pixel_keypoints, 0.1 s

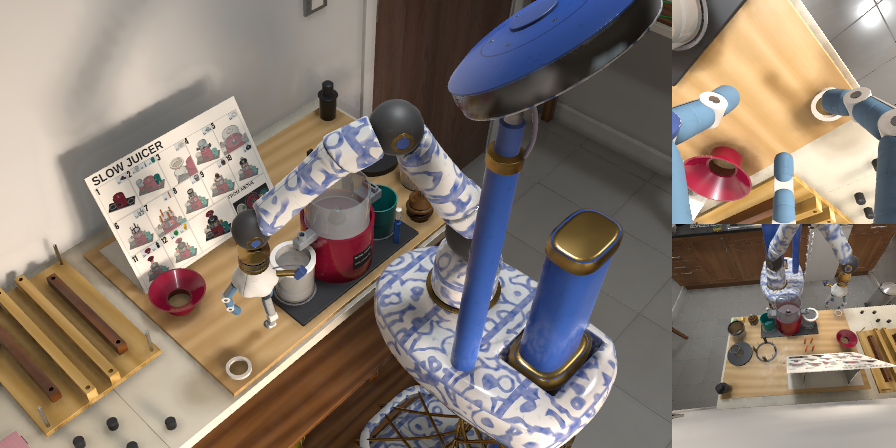R -163 174 1638, -3 65 75, -43 67 -60, 69, tips 0 -46 147, 35 20 146, -36 20 147. Base. Camera 1433, 0 -70 -72

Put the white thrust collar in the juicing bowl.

R407607506420638504400682505t500504500i499500500m501500500
